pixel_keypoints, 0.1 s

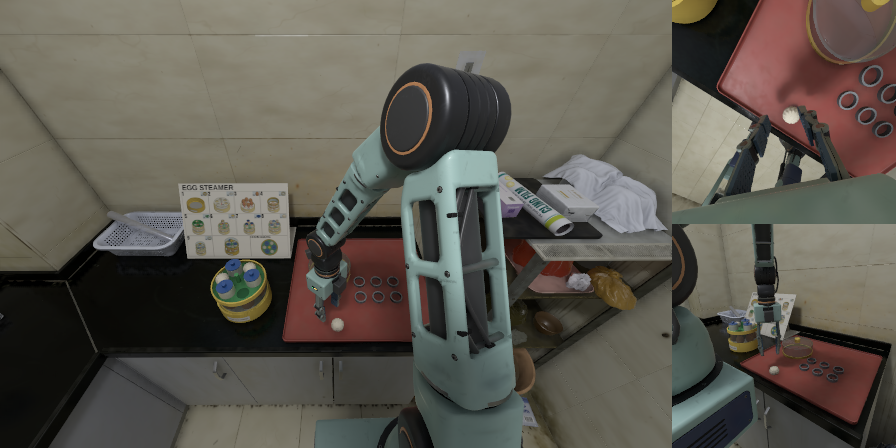R -22 248 725, 0 76 65, 62 -51 59, 50. Base. Camera 763, 0 -75 -66

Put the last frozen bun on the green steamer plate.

R499597516492646513505618517 B500500500
